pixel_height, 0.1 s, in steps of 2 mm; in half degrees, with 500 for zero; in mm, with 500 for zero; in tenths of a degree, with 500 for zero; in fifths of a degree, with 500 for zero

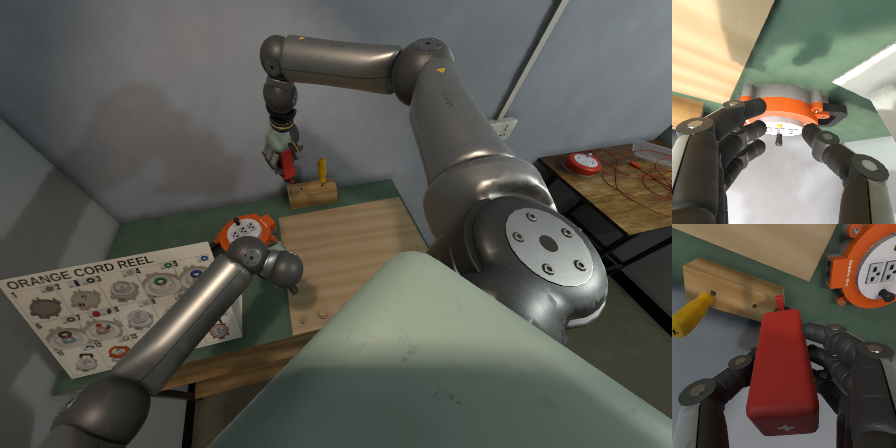R -161 483 625, -15 97 21, -79 1 -62, 36, tips 0 -27 144, 23 25 145, 0 27 146, -23 18 146. L -202 621 356, -42 74 52, -77 2 -64, 33, tips 0 26 145, 23 -25 147, 0 -24 147, -23 -25 147. Base. Head -46 52. Camera 1539, 0 79 62, 100 0 0

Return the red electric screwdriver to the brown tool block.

R287155530501518500485t500532486i500478492m500480494r500493498 L266259459500500500501t500500500i500501500m500500500r500500500 B500500500
